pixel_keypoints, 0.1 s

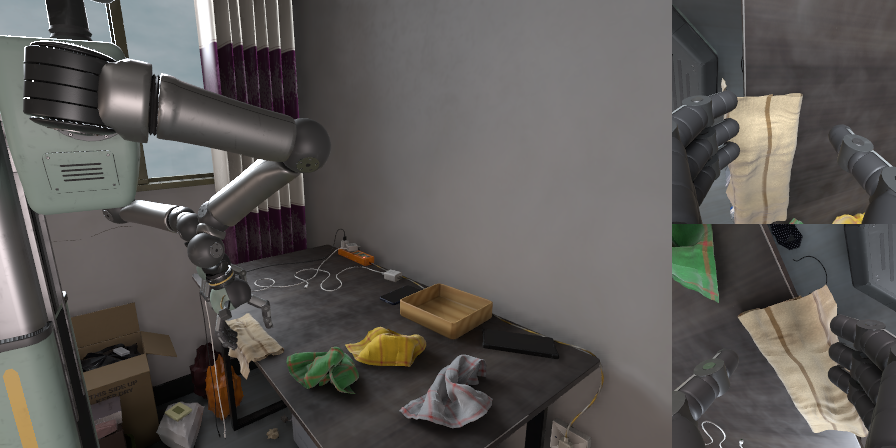R -209 258 893, 31 86 40, -92 38 -9, 72, tips 0 -46 145, 23 44 147, 0 43 147, -23 44 147. L -307 209 1072, 33 86 40, 77 -48 41, 71, tips 0 46 145, 23 -44 147, 0 -43 147, -23 -44 146. Base. Camera 1255, -4 -97 -23

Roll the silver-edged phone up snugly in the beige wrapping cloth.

R390602495428646499397671493t500500500i500500500m500500500r500500500 L372560490407595492378625490t500500500i500500500m500500500r500500500 B500500500
